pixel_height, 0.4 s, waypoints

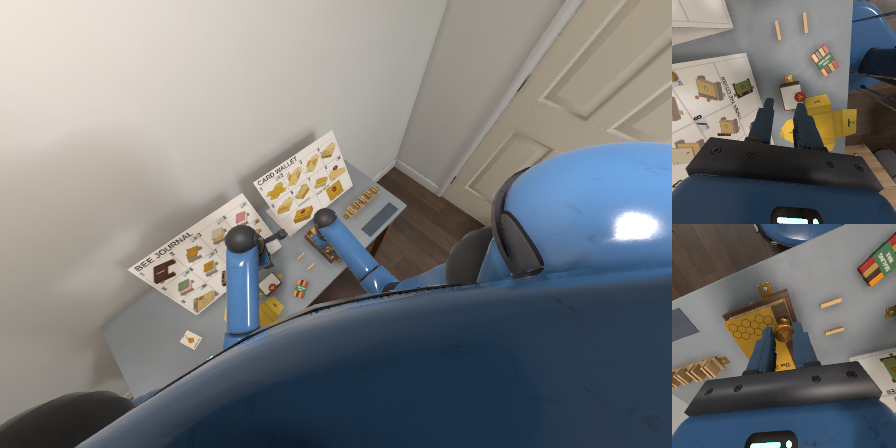R -35 847 340, 0 100 0, -80 0 -59, 26. L -234 735 244, 0 100 9, 38 8 -92, 30. Base. Camera 951, 0 89 46, 100 0 0

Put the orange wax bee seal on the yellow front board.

R327235100501414500474 L266259217 B500500500
